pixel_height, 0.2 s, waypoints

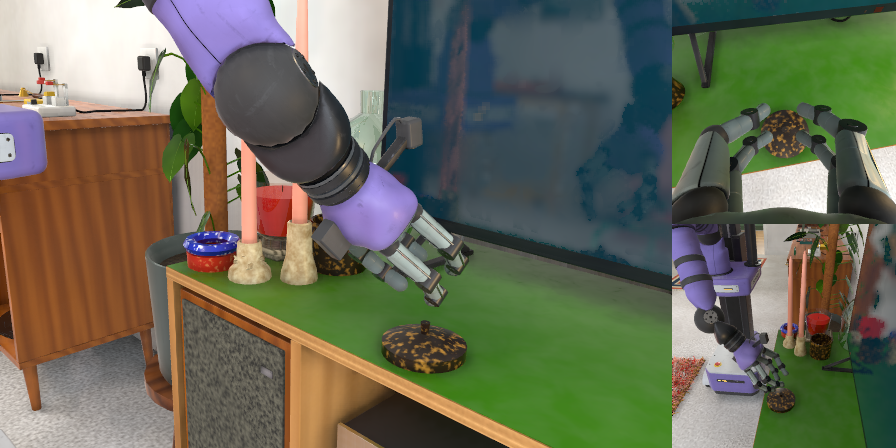R 92 200 558, 57 70 43, 60 0 -80, 29, tips 18 -23 147, 18 22 147, -18 22 147, -18 -22 147. Camera 290, 1 26 96, 100 -3 0

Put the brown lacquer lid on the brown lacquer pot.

R426281079500500500500i500500500m500500500r500500500
